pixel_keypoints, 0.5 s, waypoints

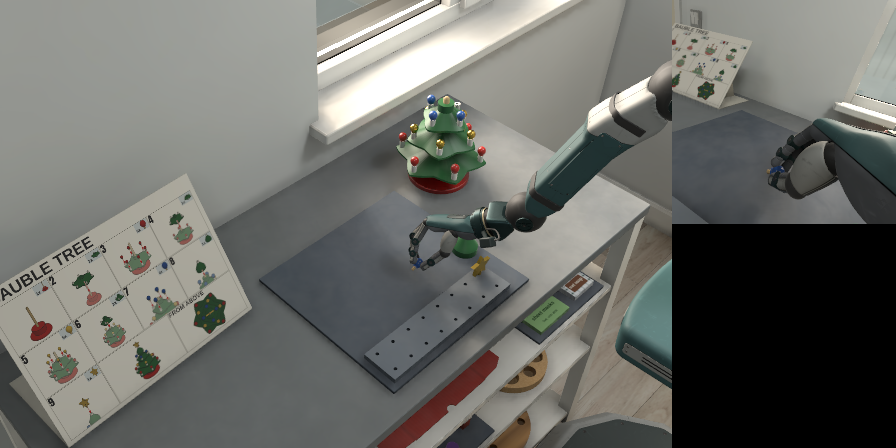R 170 72 1585, -46 78 42, -71 -61 36, 8, tips 16 36 124, 24 57 125, 6 61 126. Camera 1195, 0 -73 -68

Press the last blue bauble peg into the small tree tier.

R617493476597564492588557487t501514495i499494498m500492497
